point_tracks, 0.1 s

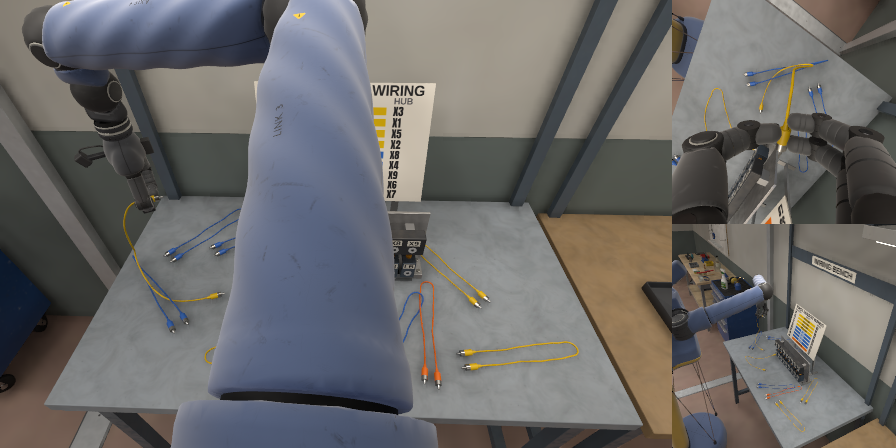R -422 -49 834, -1 71 71, -44 -64 63, 5, tips 0 -14 157, 15 13 159, -15 14 159. Base. Camera 853, 0 -72 -70
0: (127.4, 156.8, 0.749)
1: (148.5, 204.6, 0.826)
2: (147.2, 197.8, 0.842)
3: (0.000, -0.014, 0.157)
4: (0.015, 0.013, 0.159)
5: (-0.015, 0.014, 0.159)
base: (0.000, 0.000, 0.000)

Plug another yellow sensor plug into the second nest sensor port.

0: (104.8, 129.5, 0.695)
1: (129.4, 182.6, 0.773)
2: (128.0, 177.3, 0.786)
3: (0.000, -0.003, 0.150)
4: (0.015, 0.003, 0.153)
5: (-0.015, 0.003, 0.154)
